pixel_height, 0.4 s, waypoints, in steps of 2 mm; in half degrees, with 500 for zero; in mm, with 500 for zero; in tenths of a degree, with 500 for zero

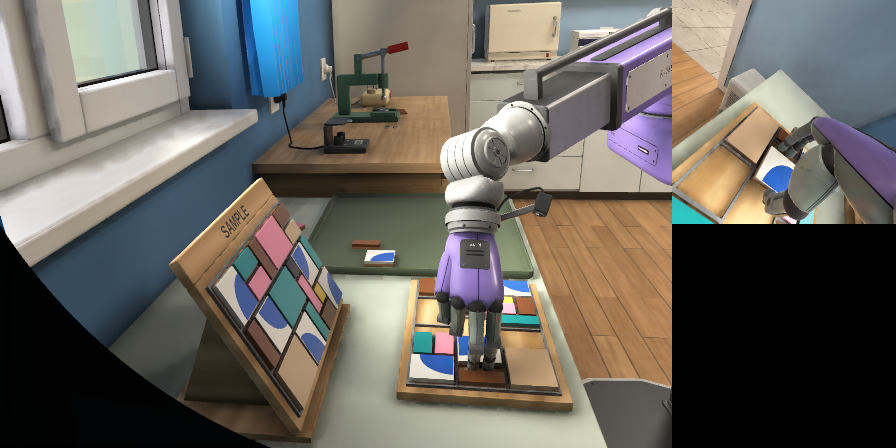R 158 391 644, -2 99 11, -16 10 -98, 54, tips 14 12 122, 24 81 123, 6 82 123, -8 30 69, -18 30 61. Base. Camera 1205, -1 33 94, 100 4 0

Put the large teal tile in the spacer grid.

R478342410483501499501t500499500i500500500m500501500r499502508l500502508 B500500500
